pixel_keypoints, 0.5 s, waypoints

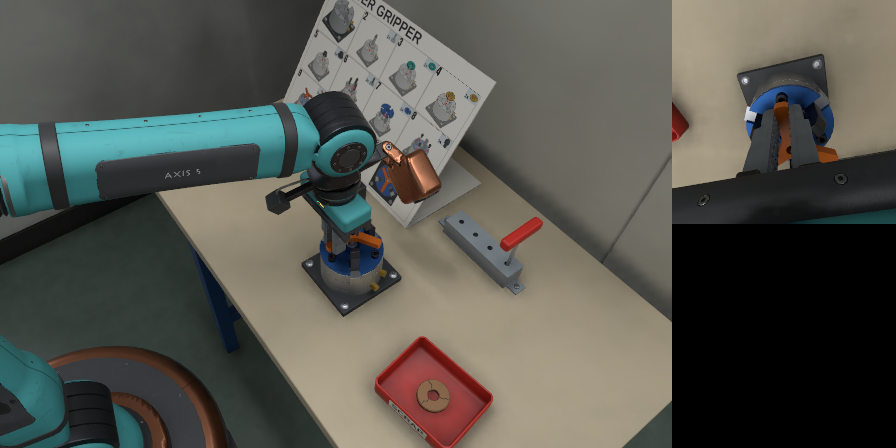R -2 27 895, 0 62 79, -59 -64 50, 12. Camera 840, 0 -62 -79

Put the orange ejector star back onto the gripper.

R498454508502536511494524504
